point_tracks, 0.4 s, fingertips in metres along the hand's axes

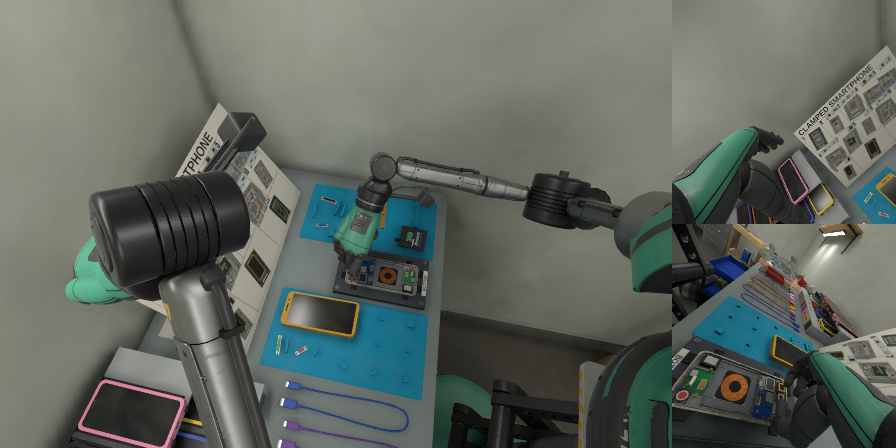R 51 87 812, -3 62 78, -45 69 -57, 9, tips 18 30 107, 18 64 108, 6 43 74, -10 40 66, -21 39 59. L -178 66 394, 1 55 83, 94 29 -20, 96, tips 15 12 123, 21 -106 124, 4 -106 125, -13 -107 122, -28 -104 102. Base. Camera 1617, -1 -55 -84
0: (363.1, 229.0, 0.718)
1: (361.0, 257.7, 0.820)
2: (355.5, 267.7, 0.803)
3 thumb: (0.018, 0.030, 0.107)
4 index: (0.018, 0.064, 0.108)
5 middle: (0.006, 0.043, 0.074)
6 ring: (-0.010, 0.040, 0.066)
7 little: (-0.021, 0.039, 0.059)
10: (107.4, 222.4, 0.293)
11: (214.3, 303.1, 0.382)
12: (121.9, 267.8, 0.405)
13 thumb: (0.015, 0.012, 0.123)
14 index: (0.021, -0.106, 0.124)
15 middle: (0.004, -0.106, 0.125)
16 ring: (-0.013, -0.107, 0.122)
17 little: (-0.028, -0.104, 0.102)
base: (0.000, 0.000, 0.000)

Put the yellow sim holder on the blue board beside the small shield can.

0: (366.2, 217.6, 0.732)
1: (364.4, 247.1, 0.834)
2: (354.0, 253.3, 0.823)
3 thumb: (0.018, 0.029, 0.107)
5 middle: (0.006, 0.044, 0.074)
10: (107.4, 222.3, 0.294)
11: (214.2, 303.1, 0.382)
12: (121.8, 267.7, 0.406)
